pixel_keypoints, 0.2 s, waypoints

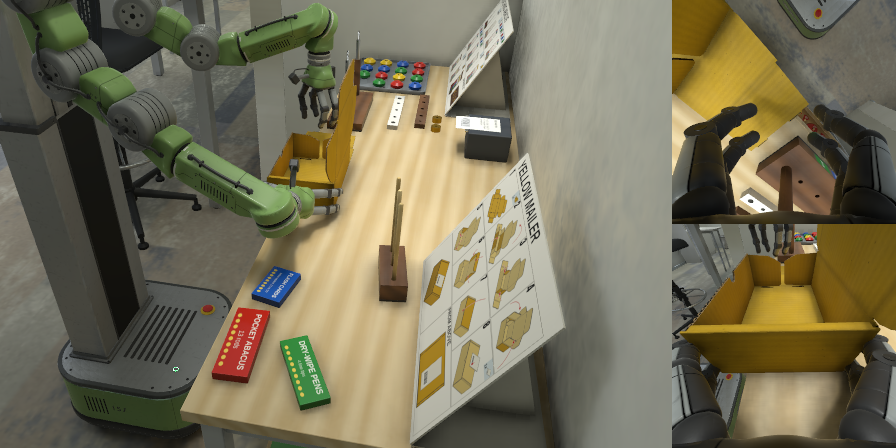R -75 -64 1308, 15 -17 97, 99 11 -13, 126, tips 19 -84 138, 18 82 140, -18 78 143, -18 -84 140. L -48 -290 1584, -3 85 53, -58 -44 69, 63, tips 19 41 147, 18 -38 146, -18 -38 147, -18 37 146. Base. Camera 1583, 2 -82 -58

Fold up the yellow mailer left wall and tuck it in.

R454468503435452503498462504t500515506i500473510m500456507r500550510 L479270514474326515482341516t500498500i500502500m500502500r500498500 B500500500
